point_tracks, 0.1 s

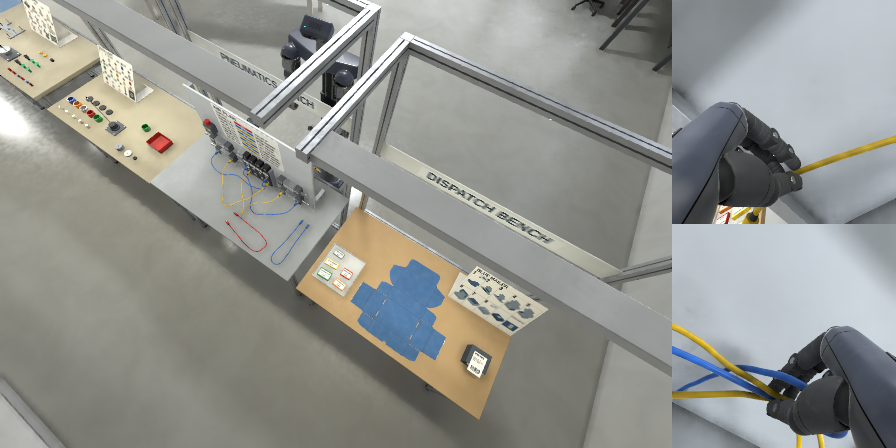R -566 -623 1934, -30 71 64, -48 46 -74, 1, tips 15 38 125, 23 54 126, 5 55 124, -12 51 122, -28 52 109. L -184 -400 1796, -30 71 64, 48 -46 74, 1, tips 17 -39 126, 23 -56 127, 4 -55 124, -13 -49 122, -27 -51 109. Base. Camera 2604, 4 -41 -91
0: (255.0, 116.3, 1.857)
1: (254.1, 132.5, 1.942)
2: (251.9, 133.2, 1.926)
3: (0.015, 0.038, 0.125)
4: (0.023, 0.054, 0.126)
5: (0.005, 0.055, 0.124)
6: (-0.012, 0.051, 0.122)
7: (-0.028, 0.052, 0.109)
10: (310.9, 143.9, 1.720)
11: (307.2, 160.1, 1.804)
12: (305.4, 161.1, 1.788)
13: (0.017, -0.039, 0.126)
14: (0.023, -0.056, 0.127)
15: (0.004, -0.055, 0.124)
16: (-0.013, -0.049, 0.122)
17: (-0.027, -0.051, 0.109)
base: (0.000, 0.000, 0.000)

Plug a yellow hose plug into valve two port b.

0: (253.7, 115.6, 1.863)
1: (252.7, 131.8, 1.947)
2: (250.7, 132.5, 1.932)
3: (0.017, 0.062, 0.116)
4: (0.021, 0.041, 0.121)
5: (0.005, 0.054, 0.123)
6: (-0.013, 0.050, 0.122)
7: (-0.028, 0.053, 0.109)
10: (312.6, 144.3, 1.713)
11: (308.8, 160.5, 1.796)
12: (307.1, 161.4, 1.782)
13: (0.018, -0.065, 0.115)
14: (0.020, -0.041, 0.121)
15: (0.004, -0.052, 0.122)
